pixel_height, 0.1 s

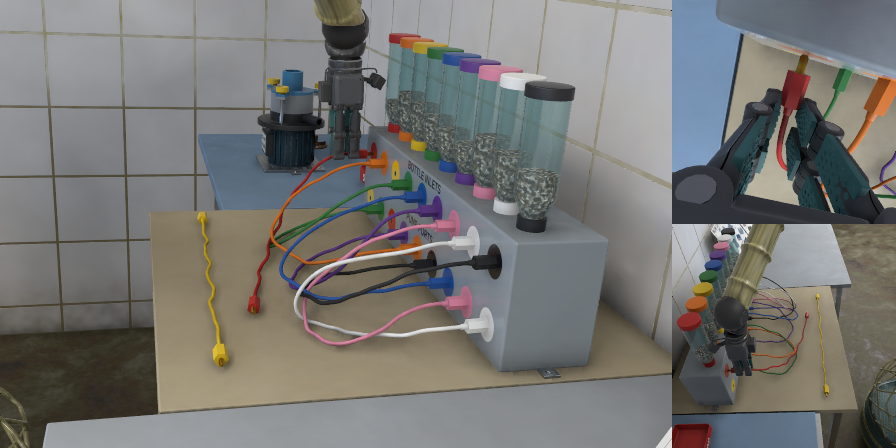R 36 357 1519, 5 100 1, 22 0 -98, 17. Base. Camera 503, 2 32 95, 100 -5 0

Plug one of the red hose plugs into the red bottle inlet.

R346147146500500500492 B500500500
